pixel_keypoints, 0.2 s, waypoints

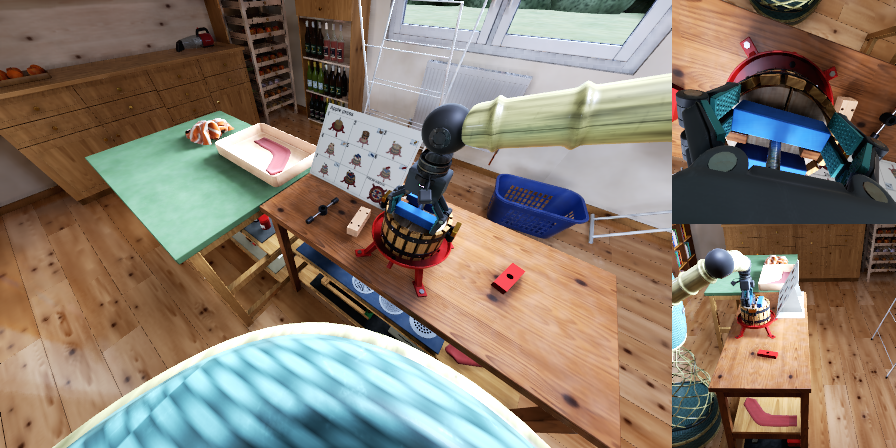R 203 -18 583, 0 67 74, -78 -47 42, 105. Camera 1375, 0 -67 -74

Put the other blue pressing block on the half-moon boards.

R589438512596508515556477506
